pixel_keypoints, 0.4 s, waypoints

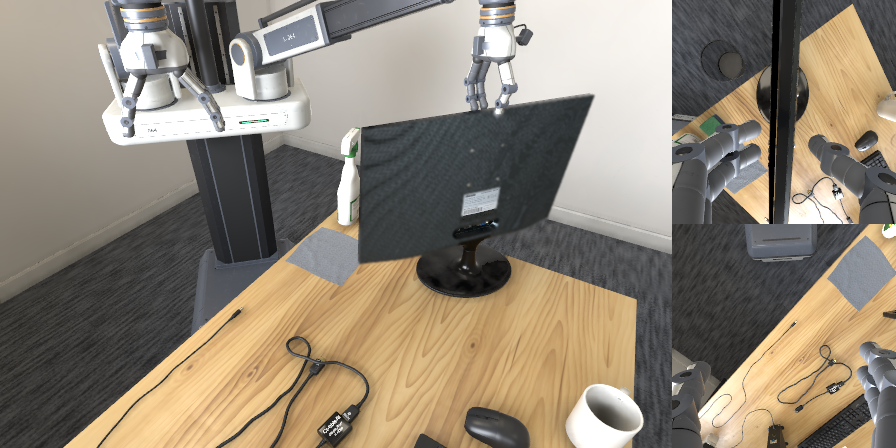R -274 -169 650, 1 81 59, 98 -13 16, 126, tips 0 -75 146, 12 74 147, -12 74 147. L 308 -239 773, 11 85 52, 32 47 -83, 41, tips 0 30 146, 12 -28 147, -12 -28 147. Camera 680, -1 -81 -59

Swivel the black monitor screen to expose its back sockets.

R318238500294356500383345500 L655238508658337513641328504t500497500i500502500m500502500
